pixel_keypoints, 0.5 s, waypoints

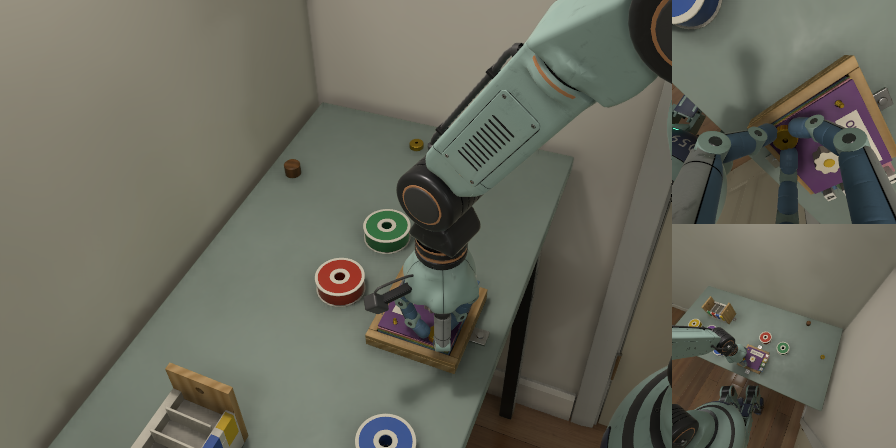R 133 138 942, 8 71 70, 3 -71 71, 18, tips 0 -16 145, 18 3 145, -11 12 145. Base. Camera 816, -8 -71 -70

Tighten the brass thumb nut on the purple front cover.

R603568504590667513612651494t501524486i462497477m522471479 B500500500
